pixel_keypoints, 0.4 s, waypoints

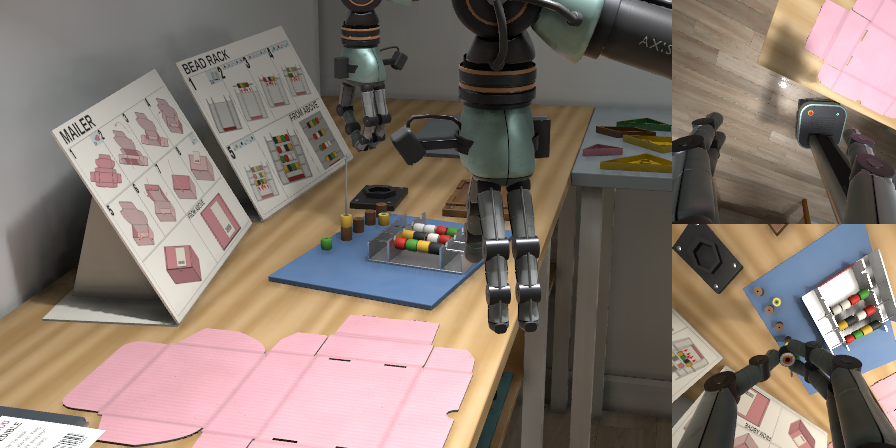R 40 -133 1755, 1 95 32, 58 26 -78, 7, tips 0 -12 145, 12 12 146, -12 11 147. L 129 44 919, 2 95 32, -8 -32 95, 126, tips 0 75 145, 12 -74 147, -12 -74 147. Base. Camera 599, -2 -95 -32

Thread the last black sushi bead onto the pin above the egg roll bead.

R502240479500354478505358480t500507497i500495498m500493498 L657368499 B500500500
